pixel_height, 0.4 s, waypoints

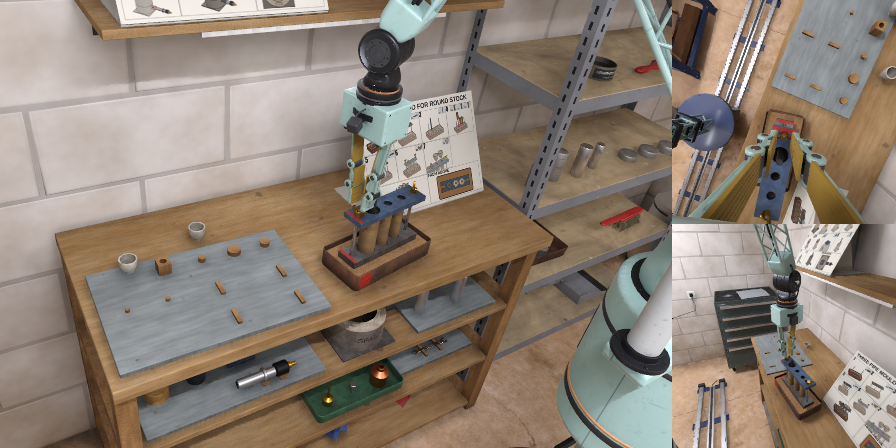R 140 724 1086, 0 100 0, -71 0 71, 26. Camera 947, 7 59 80, 99 -11 0

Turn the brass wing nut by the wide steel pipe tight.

R361195223500426500500
